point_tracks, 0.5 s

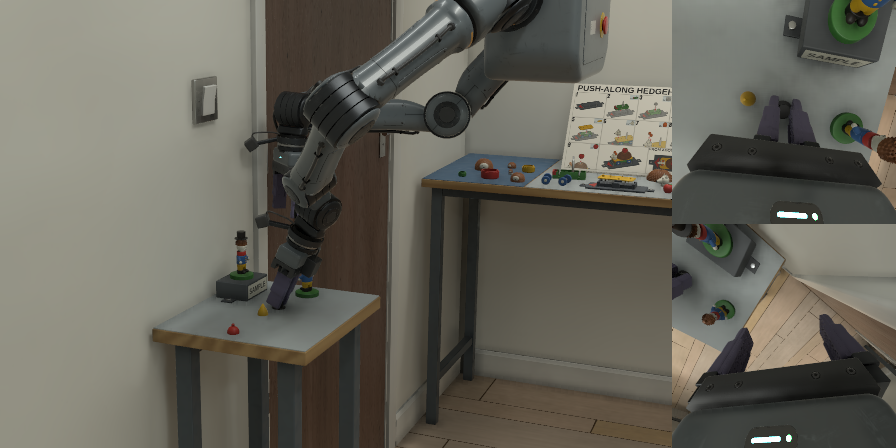R -101 -35 2252, -7 98 20, -41 -21 89, 94. L -112 144 2061, -38 84 38, 42 -21 89, 17. Camera 633, 0 -97 -23
0: (291.0, 150.3, 2.228)
1: (297.3, 211.9, 2.202)
2: (277.6, 201.2, 2.303)
10: (300.0, 245.3, 2.016)
11: (281.6, 294.6, 2.078)
12: (272.6, 299.7, 2.045)

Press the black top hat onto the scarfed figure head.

0: (291.0, 150.2, 2.229)
1: (297.3, 211.9, 2.202)
2: (277.5, 201.2, 2.303)
10: (301.1, 237.6, 2.015)
11: (281.5, 287.8, 2.072)
12: (274.9, 291.4, 2.048)
